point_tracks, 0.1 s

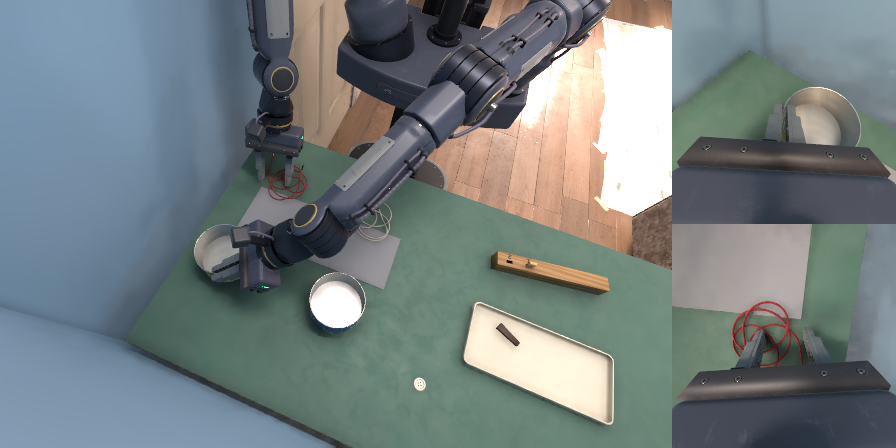R -138 -106 734, -13 75 64, -98 -20 4, 51. L -209 89 590, -83 36 43, -15 -88 44, 5. Camera 626, 6 -46 -89
0: (274.1, 125.6, 0.657)
1: (289.1, 179.1, 0.733)
2: (258.4, 173.0, 0.736)
10: (268.7, 250.8, 0.539)
11: (219.3, 265.6, 0.596)
12: (219.3, 278.7, 0.585)

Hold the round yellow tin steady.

0: (274.1, 125.9, 0.658)
1: (280.6, 177.6, 0.735)
2: (267.1, 175.0, 0.736)
10: (268.6, 250.8, 0.539)
11: (219.3, 266.8, 0.595)
12: (219.2, 277.3, 0.586)
